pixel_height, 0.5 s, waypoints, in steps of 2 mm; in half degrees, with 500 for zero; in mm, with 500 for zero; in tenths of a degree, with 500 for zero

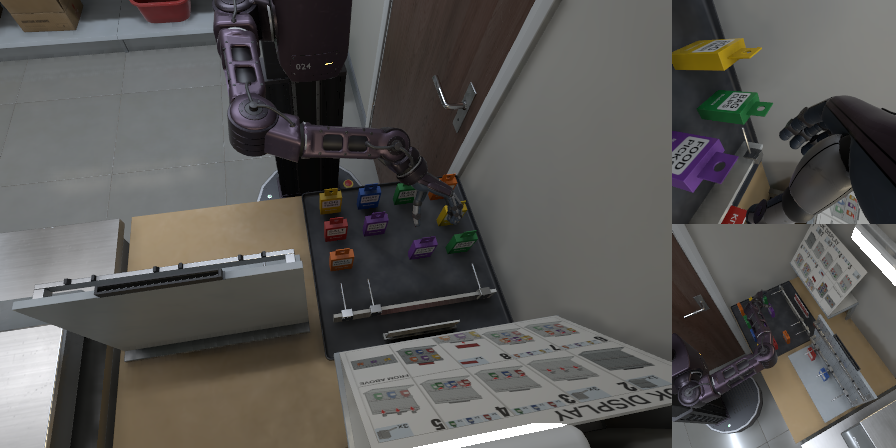R 242 727 392, 11 74 -66, 99 0 17, 63, tips 13 1 105, 18 77 106, 3 77 106, -10 77 102, -23 77 91. Base. Camera 1768, 3 89 46, 100 -4 0

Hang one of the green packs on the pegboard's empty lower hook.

R472220509499500500499t500500500i500500500m500500500r500500500l500501500 B500500500
